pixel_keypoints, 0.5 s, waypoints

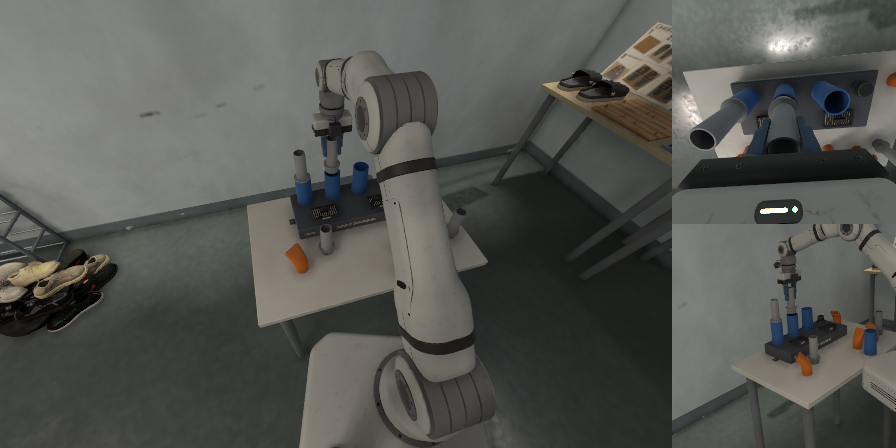R -13 -233 821, -1 62 78, 96 -21 18, 35. Base. Camera 753, 0 -62 -79

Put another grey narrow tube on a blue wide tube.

R495343510489396511502393506 B500500500
